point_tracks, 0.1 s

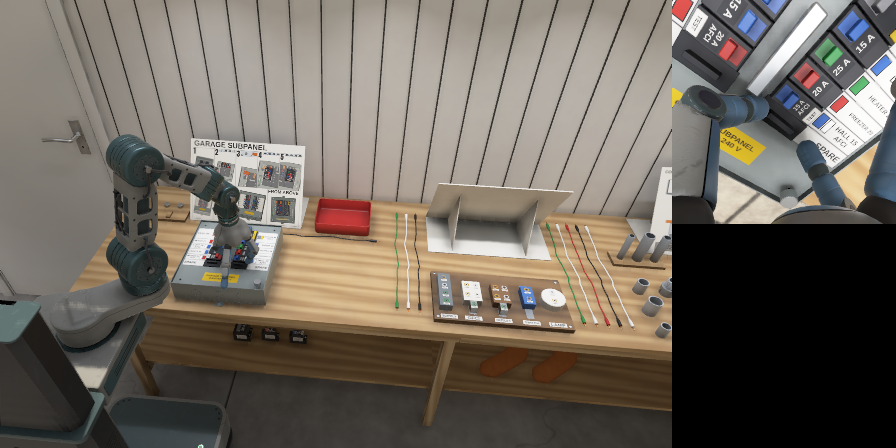R -307 107 1476, 2 74 67, 99 9 -13, 43, tips 0 -32 158, 123 0 139, 0 31 158, -123 0 139. Base. Camera 1939, 1 -76 -65
0: (230.6, 229.3, 1.395)
1: (227.5, 256.2, 1.480)
2: (246.8, 258.2, 1.472)
3: (0.000, -0.032, 0.158)
4: (0.123, 0.000, 0.139)
5: (0.000, 0.031, 0.158)
6: (-0.123, 0.000, 0.139)
base: (0.000, 0.000, 0.000)

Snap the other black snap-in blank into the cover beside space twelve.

0: (229.4, 222.6, 1.378)
1: (226.0, 250.2, 1.463)
2: (246.2, 252.3, 1.455)
3: (0.000, -0.033, 0.158)
6: (-0.124, 0.000, 0.138)
